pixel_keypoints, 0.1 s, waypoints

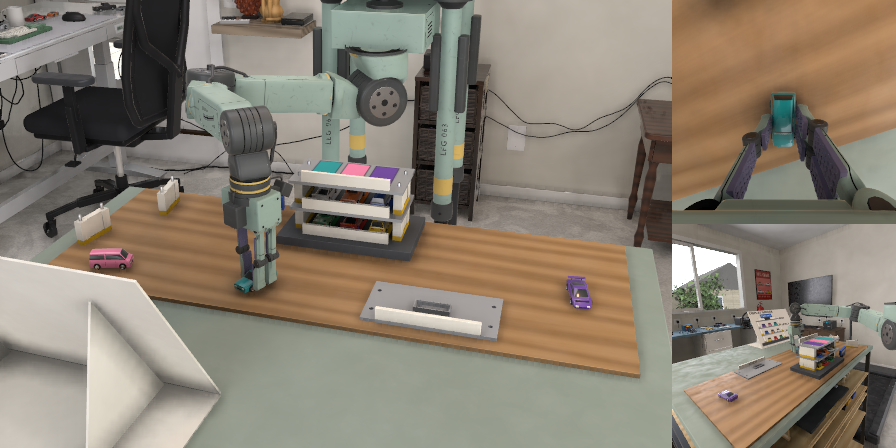R -133 78 1218, 0 89 45, 76 29 -58, 29. Base. Camera 646, -1 -90 -45

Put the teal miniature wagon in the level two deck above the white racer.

R418438494415532493429545495 B500500500
